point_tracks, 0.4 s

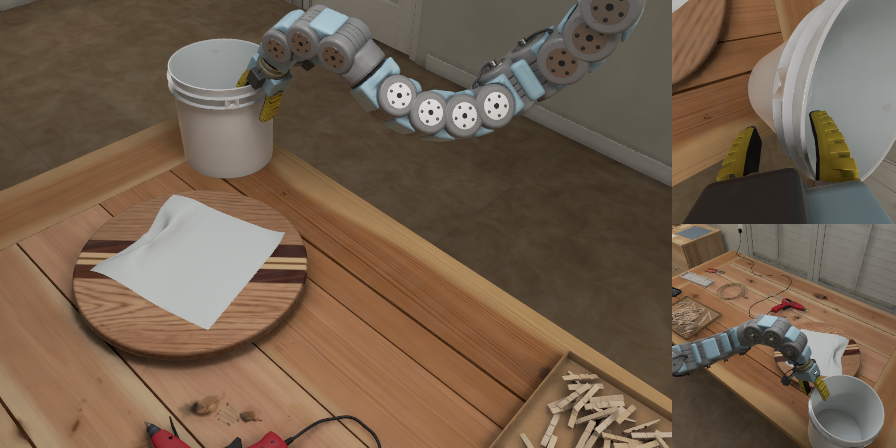R -180 -268 1477, -39 41 83, -60 -79 11, 64. Base. Camera 979, 4 -75 -66
0: (270.1, 68.8, 1.377)
1: (264.7, 116.3, 1.472)
2: (242.4, 86.7, 1.481)
base: (0.000, 0.000, 0.000)

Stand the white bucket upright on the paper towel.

0: (269.8, 68.6, 1.378)
1: (257.5, 106.8, 1.475)
2: (249.2, 95.8, 1.479)
